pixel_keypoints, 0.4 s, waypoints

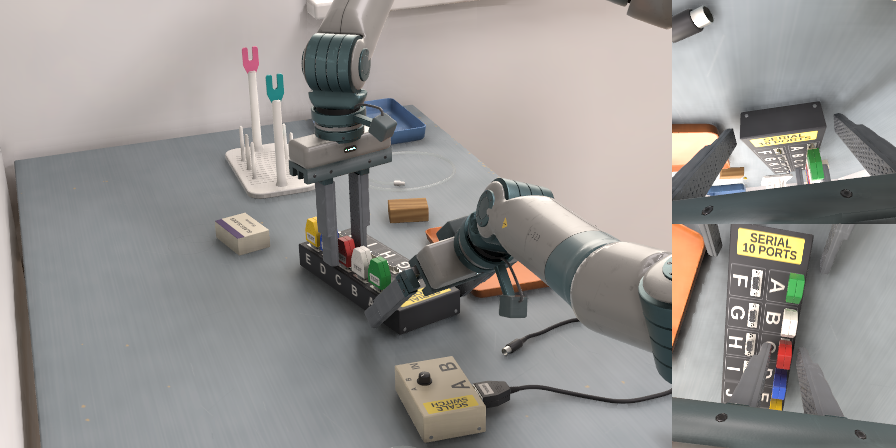R 12 36 1497, 5 91 41, -85 25 -47, 34. L 107 97 1431, -34 42 84, -85 25 -47, 128. Camera 1505, -5 -91 -41

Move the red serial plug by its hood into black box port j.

R504414500 L623559500549631507615596493
